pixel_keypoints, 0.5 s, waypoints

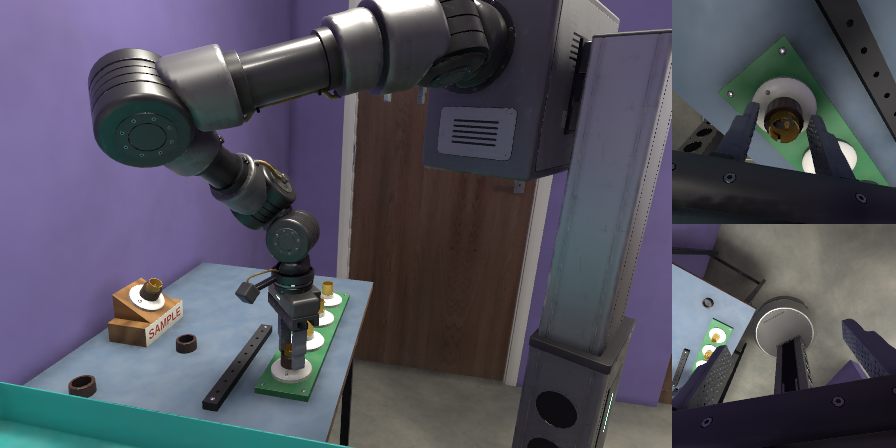R 189 -345 1182, -4 96 26, 84 -10 53, 110. L -76 219 730, -4 96 26, -46 -25 85, 49. Camera 453, 4 -96 -26

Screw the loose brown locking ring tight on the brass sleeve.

R571243500 L456593500435689457475690545
